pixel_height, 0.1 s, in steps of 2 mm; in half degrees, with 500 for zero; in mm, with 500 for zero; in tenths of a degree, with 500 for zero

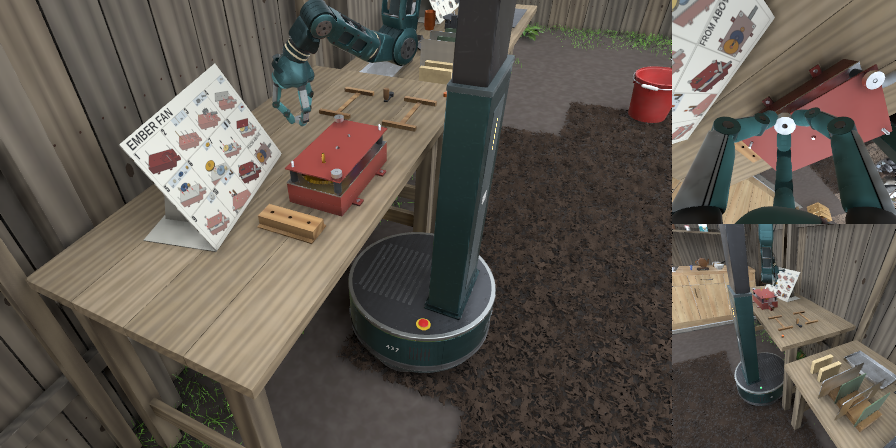R -127 552 1084, 2 100 -1, 100 -2 -3, 19, tips 0 -17 152, 17 10 152, -15 9 152. Base. Camera 1543, -4 64 77, 100 6 0

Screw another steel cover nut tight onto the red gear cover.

R293123501499483501485t500512494i486491493m515492492 B500500500
